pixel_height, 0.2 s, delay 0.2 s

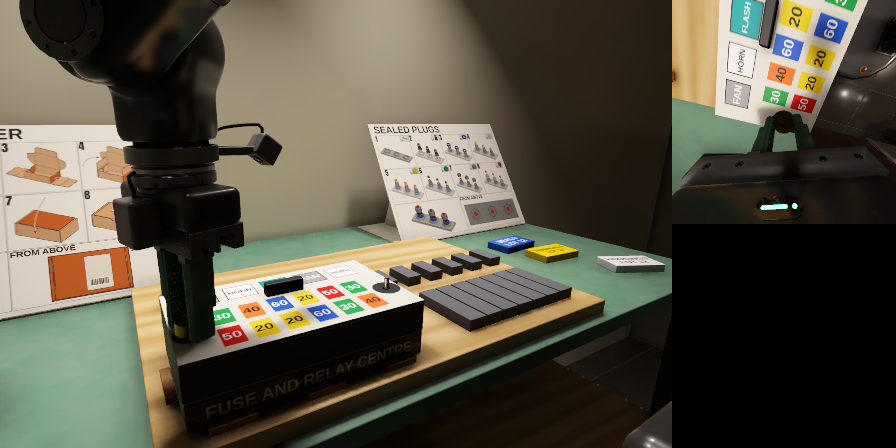R -129 169 321, 0 100 0, 76 0 -65, 26. Camera 270, 0 25 97, 100 0 0

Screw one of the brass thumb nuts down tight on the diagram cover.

R189317102500525500474
